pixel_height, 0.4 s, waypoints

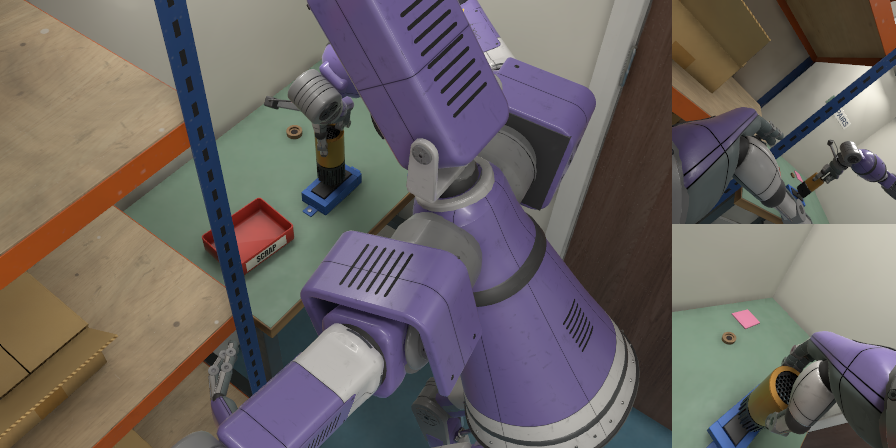R -43 1015 1059, -1 100 0, 32 1 95, 51, tips 14 13 124, 24 79 125, 6 80 125, -10 42 56. L -125 939 517, 47 3 88, 88 8 -47, 96, tips 15 12 123, 21 -106 124, 4 -106 125, -13 -107 122. Base. Camera 1170, -2 77 64, 100 3 0

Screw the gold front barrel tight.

R328137155500550498485t503516498i499491499m500492498r500501500 L266367230 B500500500
